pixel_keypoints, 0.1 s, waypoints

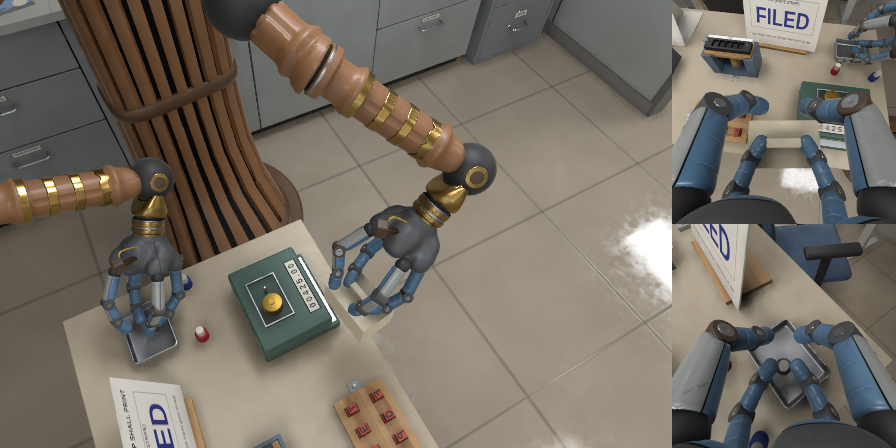R -379 193 969, -12 98 18, -65 -21 73, 41, tips 0 -31 179, 31 0 179, -4 30 176, -29 4 176. L 33 119 854, -62 72 31, -79 -54 -31, 61, tips 0 39 179, 40 0 179, 3 -41 179, -41 3 179. Camera 995, 3 -54 -84

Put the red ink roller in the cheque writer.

R312556503314653499302635503t500500500i500500500m504501502r499496502 L563527500503586503533615497t500501500i500500500m471541474r541472474
